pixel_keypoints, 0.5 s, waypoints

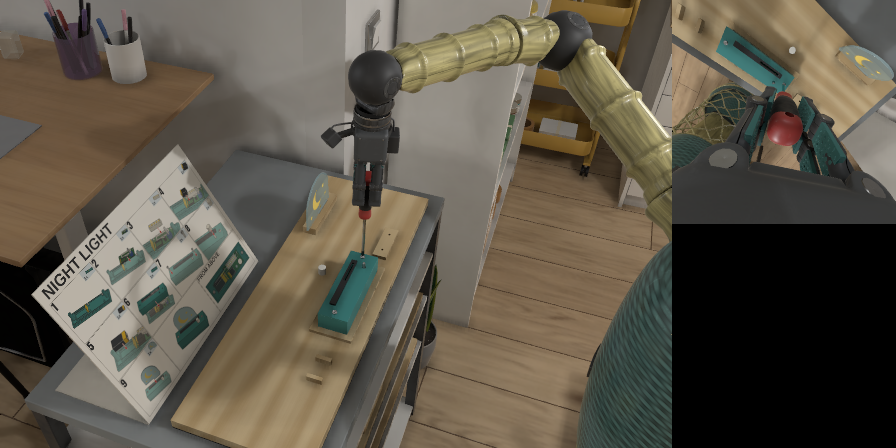R 56 -63 1264, -3 75 66, 4 -66 75, 31. Camera 1026, 0 -75 -66

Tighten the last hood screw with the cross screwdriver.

R532373504528459514530449495
